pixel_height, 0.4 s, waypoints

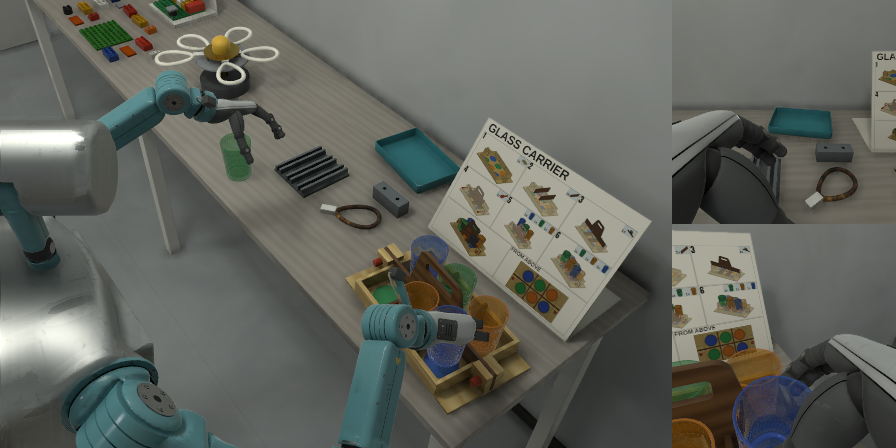R 215 954 716, 10 79 60, 99 0 -17, 71, tips 15 4 124, 21 91 125, 4 90 125. L -148 855 1121, 54 77 -35, -54 0 -84, 91, tips 15 6 124, 21 -99 126, 4 -100 125. Base. Camera 1086, 1 70 72, 100 -1 0

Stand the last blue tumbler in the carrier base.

R446335101499500499485t500503501i500498500m500499500 L263144231500501500499t500500500i500499500m500500500 B500500500
